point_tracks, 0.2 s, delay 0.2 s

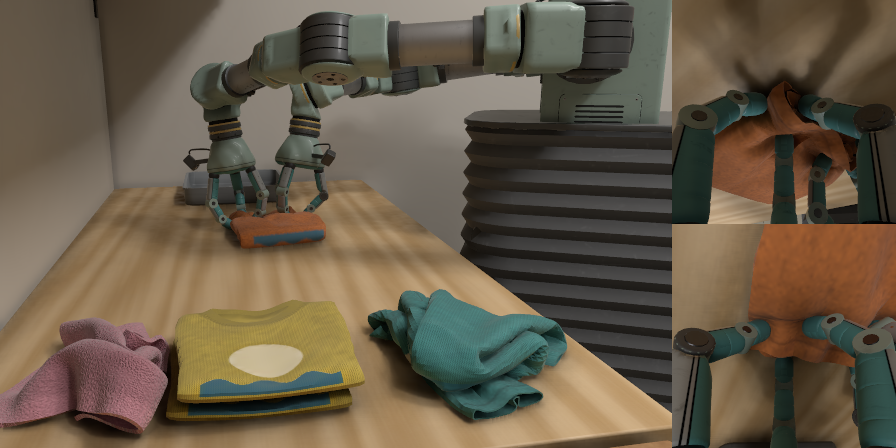R -83 -20 1201, -15 98 9, -98 -14 -14, 33, tips 0 -21 145, 22 13 146, -23 13 146. L -175 -10 1162, 16 97 19, -10 -17 98, 33, tips 0 23 145, 21 -12 146, -22 -13 146. Base. Camera 289, 0 -97 -24
0: (300.5, 150.3, 1.191)
1: (305.2, 214.5, 1.205)
2: (277.8, 210.6, 1.198)
3: (0.000, -0.021, 0.145)
4: (0.022, 0.013, 0.146)
5: (-0.023, 0.013, 0.146)
10: (228.7, 153.7, 1.140)
11: (241.5, 215.5, 1.188)
12: (240.3, 220.2, 1.137)
13: (0.000, 0.023, 0.145)
14: (0.021, -0.012, 0.146)
15: (-0.022, -0.013, 0.146)
base: (0.000, 0.000, 0.000)

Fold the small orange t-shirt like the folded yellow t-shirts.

0: (300.7, 152.2, 1.191)
1: (297.0, 215.2, 1.203)
2: (286.6, 213.8, 1.201)
3: (0.000, 0.000, 0.133)
4: (-0.009, -0.005, 0.125)
5: (0.009, -0.005, 0.126)
10: (229.0, 156.0, 1.141)
11: (241.5, 219.0, 1.173)
12: (241.0, 220.8, 1.154)
13: (0.000, 0.002, 0.135)
14: (-0.007, 0.004, 0.128)
15: (0.007, 0.004, 0.129)
